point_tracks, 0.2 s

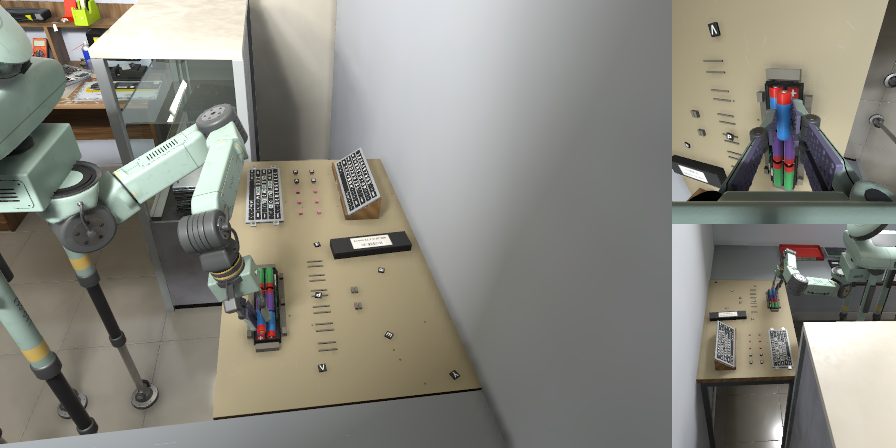R -162 192 875, 26 73 64, -96 29 6, 17. Base. Camera 1554, 6 -78 -62
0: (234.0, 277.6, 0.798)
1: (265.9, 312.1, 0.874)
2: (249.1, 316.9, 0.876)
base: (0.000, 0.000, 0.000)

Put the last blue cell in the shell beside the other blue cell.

0: (233.6, 278.8, 0.800)
1: (261.6, 314.2, 0.876)
2: (252.6, 316.8, 0.877)
